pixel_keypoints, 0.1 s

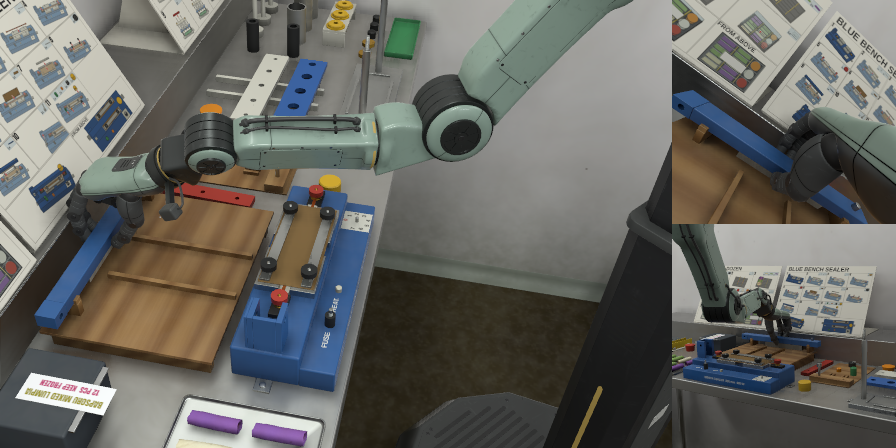R -363 15 1155, -31 69 65, -93 -36 -6, 26, tips 19 33 148, 31 78 149, 8 78 149, -14 48 76. Base. Camera 855, 4 -76 -65

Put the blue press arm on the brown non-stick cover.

R276423496277513496258503496t503527491i498488496m499488495r500500497
